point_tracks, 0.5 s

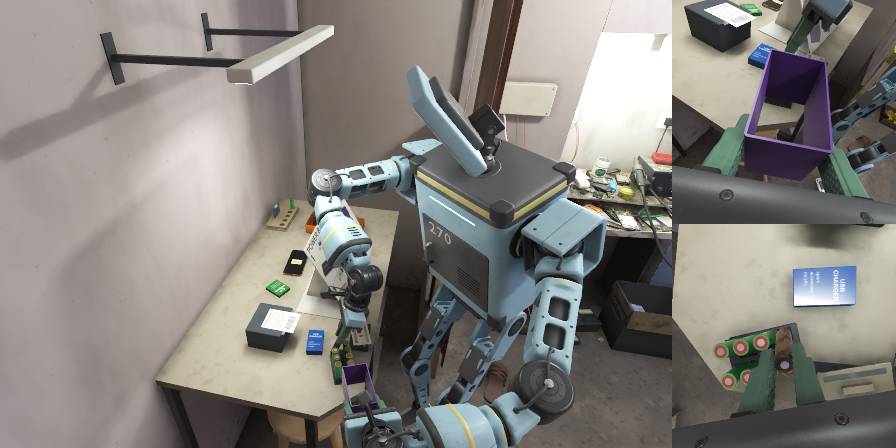R 13 316 1118, -30 83 47, -15 -53 84, 17. L 58 406 895, -16 -5 99, 98 -10 16, 59. Base. Camera 973, -1 -84 -55
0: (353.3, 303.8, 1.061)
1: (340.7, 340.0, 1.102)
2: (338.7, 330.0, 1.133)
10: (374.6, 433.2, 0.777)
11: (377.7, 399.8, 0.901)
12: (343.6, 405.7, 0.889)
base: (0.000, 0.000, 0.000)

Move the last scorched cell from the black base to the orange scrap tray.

0: (337.8, 273.8, 1.033)
1: (325.6, 311.1, 1.078)
2: (324.4, 303.7, 1.102)
10: (374.8, 433.1, 0.777)
11: (375.8, 400.0, 0.900)
12: (345.7, 405.2, 0.889)
